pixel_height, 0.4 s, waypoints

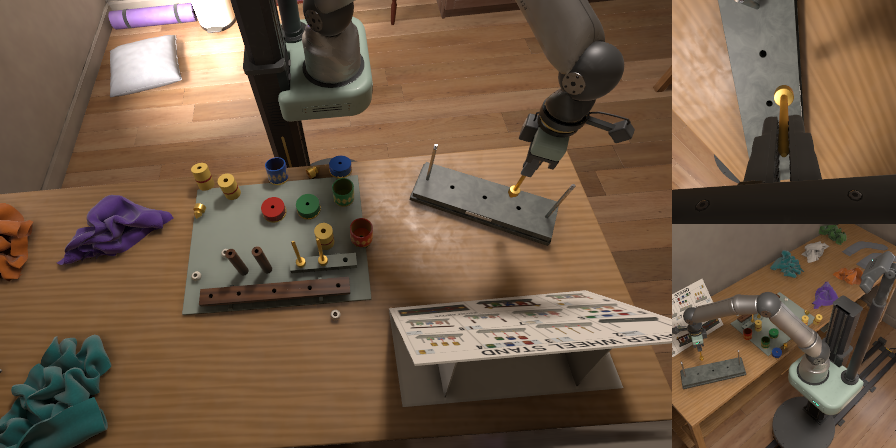R 329 625 440, 0 100 0, -41 -1 -91, 7. Base. Camera 833, -6 88 47, 100 6 0

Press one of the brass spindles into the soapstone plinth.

R542171173500500500493
